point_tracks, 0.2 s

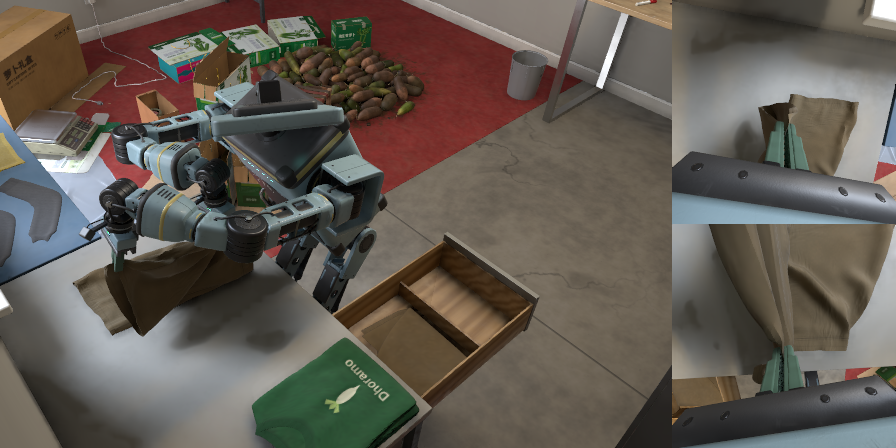R -337 29 1732, -5 76 64, -76 -45 47, 3. L -552 104 1518, -23 81 54, -58 -56 59, 4. Base. Camera 1558, 2 -74 -68
0: (214.7, 200.2, 1.655)
1: (220.7, 234.9, 1.727)
2: (215.3, 231.2, 1.738)
10: (117.9, 225.9, 1.453)
11: (114.8, 261.4, 1.525)
12: (118.2, 267.0, 1.512)
base: (0.000, 0.000, 0.000)

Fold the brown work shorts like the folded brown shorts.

0: (212.9, 199.8, 1.658)
1: (219.0, 234.0, 1.731)
2: (214.2, 230.6, 1.741)
10: (116.2, 225.1, 1.457)
11: (112.9, 261.2, 1.527)
12: (115.8, 265.9, 1.515)
